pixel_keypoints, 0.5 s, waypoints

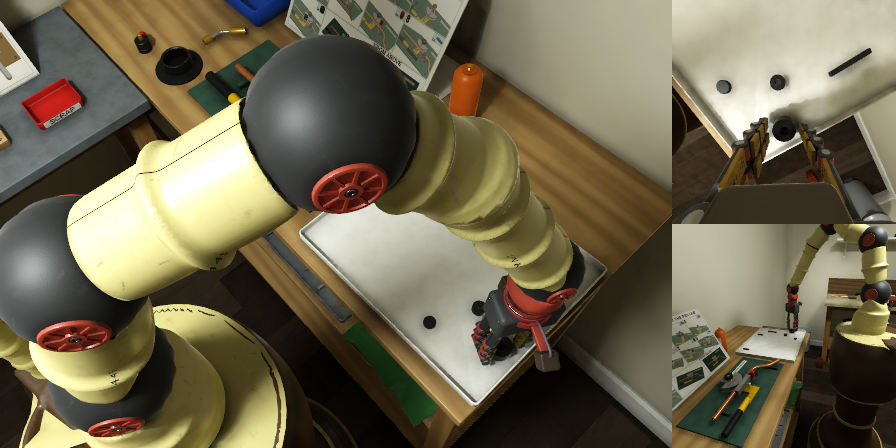R 263 189 916, 6 50 86, 97 -22 6, 50. Camera 943, -7 -50 -86

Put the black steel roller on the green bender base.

R679638507655682507673675504
